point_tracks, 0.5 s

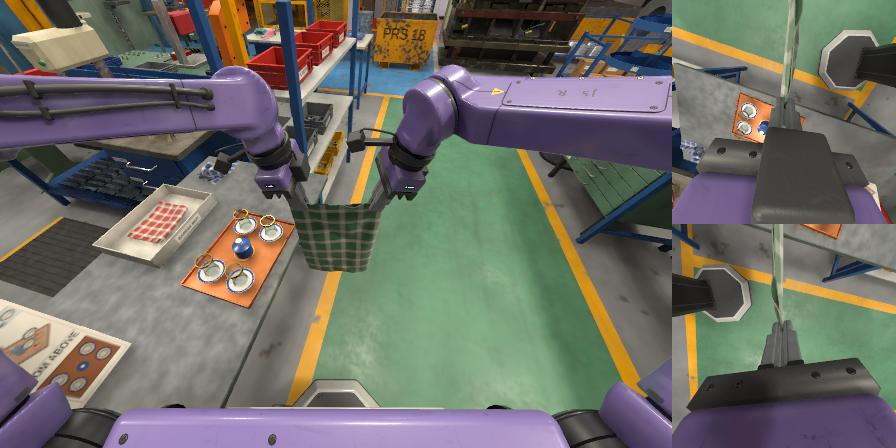R 84 -42 464, -24 53 82, -13 -85 51, 3. L -74 -43 464, 21 53 82, -14 85 -51, 3. Base. Head 0 50. Camera 1542, 0 -64 -77
0: (404.0, 158.6, 0.366)
1: (376.9, 207.2, 0.458)
2: (374.5, 198.4, 0.469)
10: (274.3, 157.4, 0.366)
11: (298.3, 206.5, 0.458)
12: (300.7, 197.8, 0.470)
base: (0.000, 0.000, 0.000)
head: (0.002, 0.872)

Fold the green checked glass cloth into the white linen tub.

0: (402.4, 158.4, 0.366)
1: (375.5, 206.6, 0.458)
2: (373.4, 198.7, 0.469)
10: (273.2, 157.4, 0.366)
11: (297.5, 206.0, 0.459)
12: (299.7, 198.3, 0.469)
base: (0.006, 0.000, -0.034)
